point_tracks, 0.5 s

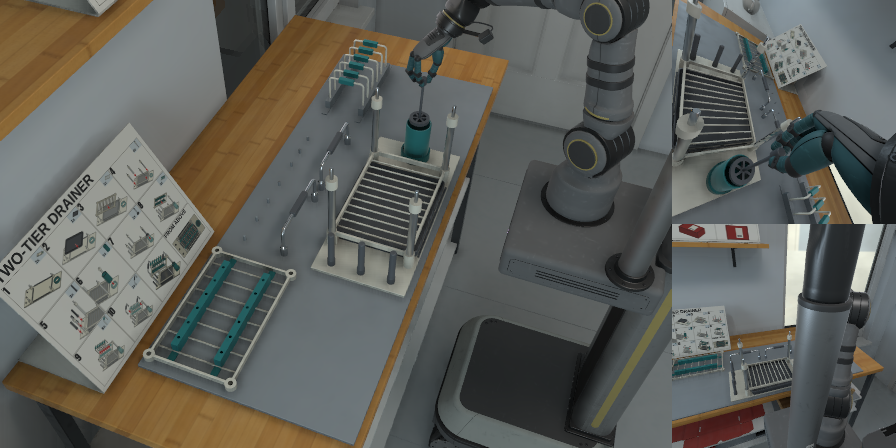R 191 -313 1507, 0 68 73, -95 23 -22, 6, tips 12 29 105, 20 47 106, 5 48 105. Base. Camera 1141, 0 -67 -74
0: (428.4, 29.6, 1.419)
1: (428.5, 77.4, 1.510)
2: (417.4, 79.7, 1.504)
3: (0.012, 0.029, 0.105)
4: (0.020, 0.047, 0.106)
5: (0.005, 0.048, 0.105)
base: (0.000, 0.000, 0.000)

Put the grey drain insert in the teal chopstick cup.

0: (425.7, 53.5, 1.464)
1: (424.4, 99.3, 1.553)
2: (416.1, 101.0, 1.548)
3: (0.015, 0.040, 0.100)
4: (0.019, 0.040, 0.103)
5: (0.005, 0.045, 0.103)
